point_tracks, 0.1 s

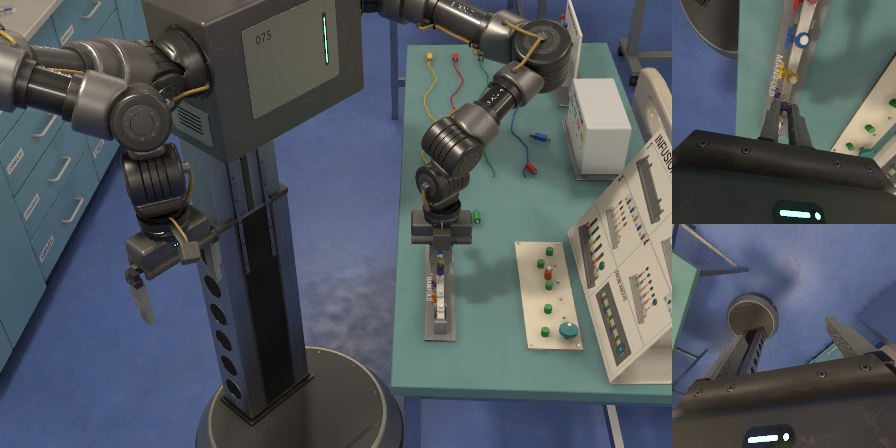R -223 99 1187, 6 78 62, -70 47 -53, 110. L 202 81 1585, 6 78 62, 100 0 -10, 13. Camera 1138, -6 -79 -62
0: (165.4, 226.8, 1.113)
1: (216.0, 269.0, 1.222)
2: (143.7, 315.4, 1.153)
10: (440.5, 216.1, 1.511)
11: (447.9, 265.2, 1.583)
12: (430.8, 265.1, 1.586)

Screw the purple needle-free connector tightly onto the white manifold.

0: (166.4, 225.8, 1.114)
1: (216.8, 268.3, 1.222)
2: (144.5, 314.4, 1.153)
10: (440.8, 216.8, 1.513)
11: (444.6, 265.9, 1.586)
12: (434.2, 265.9, 1.588)
